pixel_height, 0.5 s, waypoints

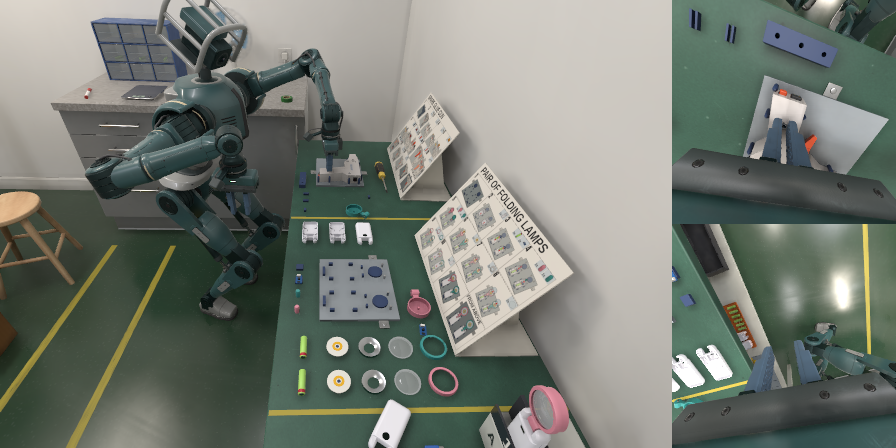R -245 575 803, 1 100 1, -100 1 5, 29. L 0 636 1185, 0 100 0, -14 0 99, 8. Base. Camera 695, 2 61 79, 100 -4 0

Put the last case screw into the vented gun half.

R240209120 L328167057500623501497 B500500500
